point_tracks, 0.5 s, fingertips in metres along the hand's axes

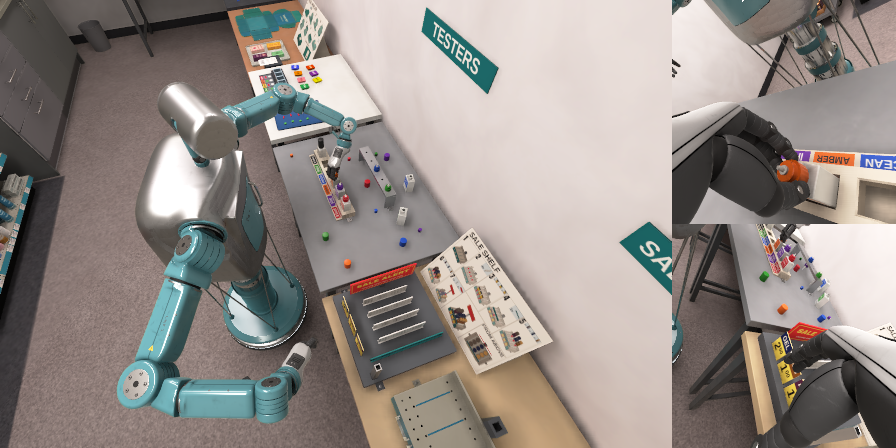R -97 386 861, 2 56 83, 42 -75 50, 96, tips 15 -12 123, 21 106 124, 4 106 125. L -3 -220 1386, 2 57 82, 45 -74 50, 19, tips 18 -29 124, 24 -64 125, 6 -62 125. Base. Camera 1114, -2 -56 -83
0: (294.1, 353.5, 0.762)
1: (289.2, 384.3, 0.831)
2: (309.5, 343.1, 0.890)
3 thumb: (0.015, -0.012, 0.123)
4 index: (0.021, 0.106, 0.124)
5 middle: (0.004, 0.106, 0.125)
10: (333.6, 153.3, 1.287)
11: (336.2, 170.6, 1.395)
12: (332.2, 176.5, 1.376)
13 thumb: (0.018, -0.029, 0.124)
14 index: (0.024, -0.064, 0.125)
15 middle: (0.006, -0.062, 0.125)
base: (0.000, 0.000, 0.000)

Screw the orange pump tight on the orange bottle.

0: (294.2, 353.5, 0.761)
1: (289.2, 384.3, 0.831)
2: (309.5, 343.1, 0.890)
10: (332.7, 147.8, 1.265)
11: (335.7, 165.2, 1.376)
12: (331.1, 172.4, 1.352)
13 thumb: (0.018, -0.023, 0.124)
14 index: (0.024, -0.070, 0.125)
15 middle: (0.005, -0.069, 0.125)
